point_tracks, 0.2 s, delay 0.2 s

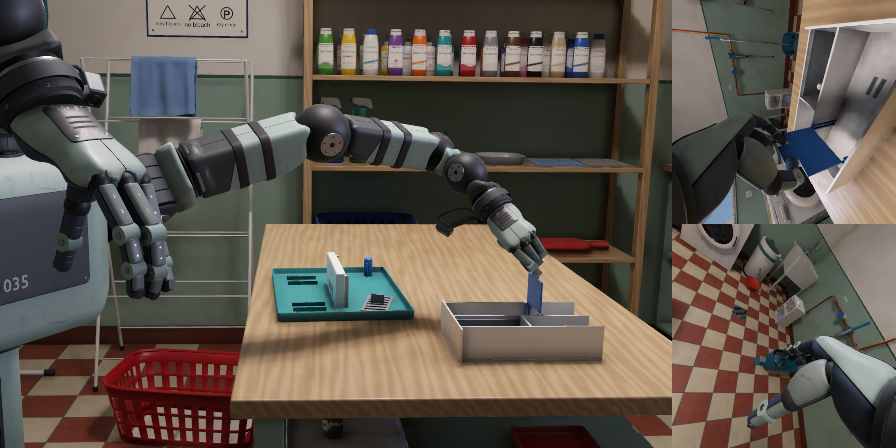R -160 31 556, -2 98 19, 84 11 -53, 81, tips 13 -10 103, 18 89 104, 3 90 105, -11 90 102. L 319 79 1250, 60 77 21, -8 -20 98, 12, tips 14 -22 91, 15 -56 92, 5 -38 54, -9 -33 50. Base. Camera 419, 1 -98 -19
0: (101.6, 95.8, 0.534)
1: (61.8, 257.7, 0.583)
2: (159.7, 278.1, 0.529)
3: (0.013, -0.010, 0.103)
4: (0.018, 0.089, 0.104)
5: (0.003, 0.090, 0.105)
6: (-0.011, 0.090, 0.102)
10: (493.2, 214.1, 1.225)
11: (531.9, 270.1, 1.266)
12: (538.5, 275.4, 1.234)
13: (0.014, -0.022, 0.091)
14: (0.015, -0.056, 0.092)
15: (0.005, -0.038, 0.054)
16: (-0.009, -0.033, 0.050)
base: (0.000, 0.000, 0.000)

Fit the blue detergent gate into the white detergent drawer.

0: (101.1, 95.9, 0.533)
1: (61.6, 257.8, 0.582)
2: (159.5, 278.1, 0.529)
10: (492.9, 216.3, 1.226)
11: (532.9, 273.1, 1.260)
12: (537.0, 276.4, 1.241)
13: (0.015, -0.025, 0.089)
14: (0.015, -0.052, 0.090)
16: (-0.009, -0.034, 0.049)
